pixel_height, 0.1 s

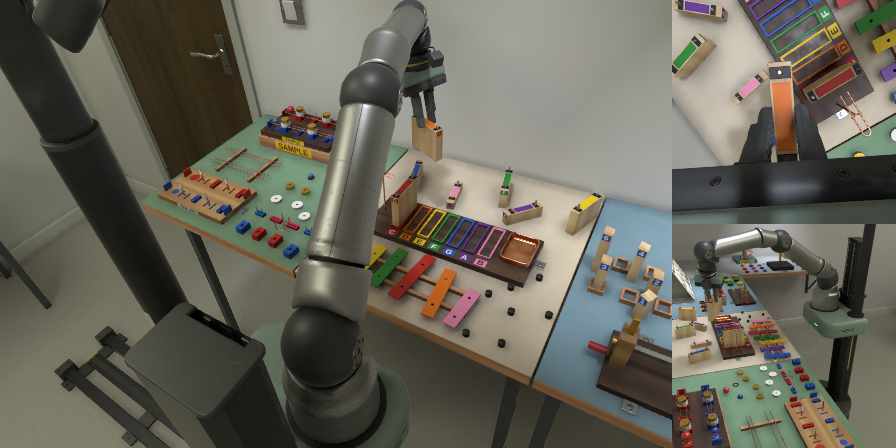R 146 552 980, 13 96 -23, -88 1 -47, 19. Base. Camera 810, -8 65 76, 99 12 0

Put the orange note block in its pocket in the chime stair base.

R422131250500552501492 B500500500
